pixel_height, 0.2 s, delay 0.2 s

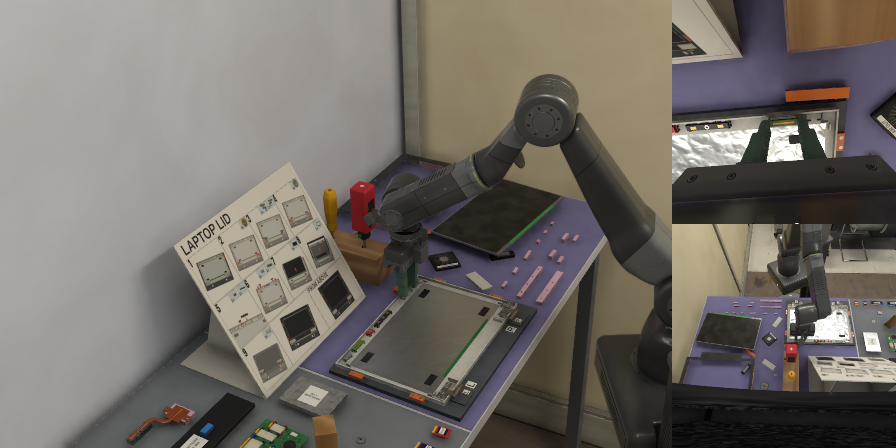R 77 1105 1553, 0 100 0, 54 0 84, 33. Base. Camera 1142, -4 52 86, 100 7 0

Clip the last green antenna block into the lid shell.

R408291021500500500490 B500500500
